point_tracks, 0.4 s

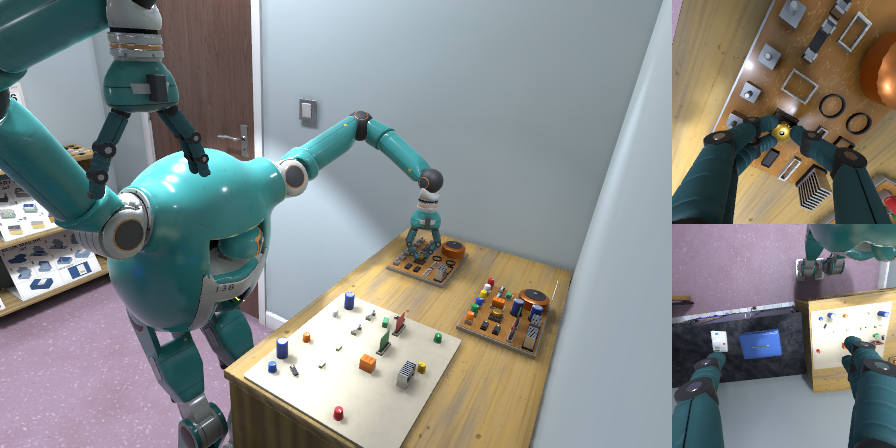R -250 -67 561, -5 92 40, 61 -29 74, 126, tips 0 -75 146, 12 74 147, -12 74 147. L 265 93 1278, -4 93 36, 100 6 -5, 12, tips 0 15 145, 12 -14 146, -12 -14 146. Base. Camera 624, 5 -92 -40
0: (139.9, 81.6, 0.514)
1: (96.4, 186.1, 0.507)
2: (197.7, 164.5, 0.616)
3: (0.000, -0.075, 0.146)
4: (0.012, 0.074, 0.147)
5: (-0.012, 0.074, 0.147)
10: (425.0, 216.9, 1.234)
11: (425.6, 253.4, 1.277)
12: (415.3, 252.8, 1.278)
13: (0.000, 0.015, 0.145)
14: (0.012, -0.014, 0.146)
15: (-0.012, -0.014, 0.146)
base: (0.000, 0.000, 0.000)

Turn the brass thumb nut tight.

0: (140.1, 81.5, 0.514)
1: (96.6, 185.9, 0.507)
2: (197.8, 164.4, 0.616)
10: (425.2, 216.9, 1.233)
11: (423.2, 254.2, 1.270)
12: (417.8, 252.0, 1.283)
13: (0.000, 0.005, 0.141)
14: (0.012, -0.007, 0.143)
15: (-0.012, -0.007, 0.143)
